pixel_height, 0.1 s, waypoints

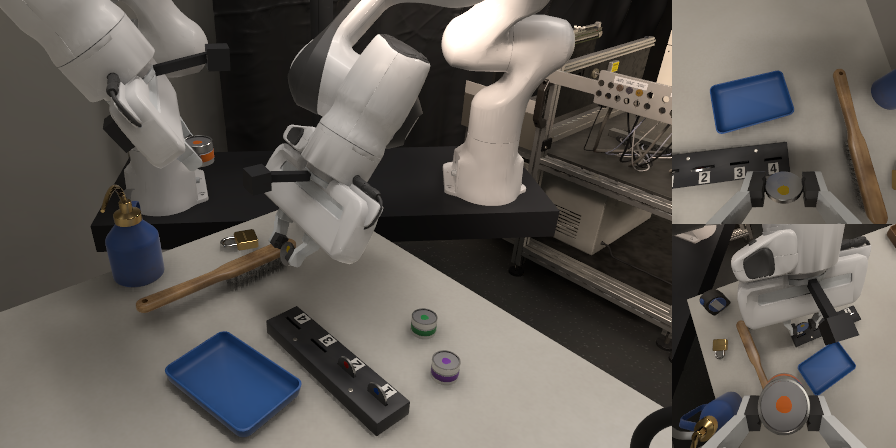R -171 277 635, 51 85 15, 28 0 -96, 34. L -60 406 627, -51 82 -28, -54 -5 84, 30. Camera 542, 0 51 86, 100 0 0

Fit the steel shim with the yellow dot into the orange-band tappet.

R188149265500500500490 L285213178487508527470
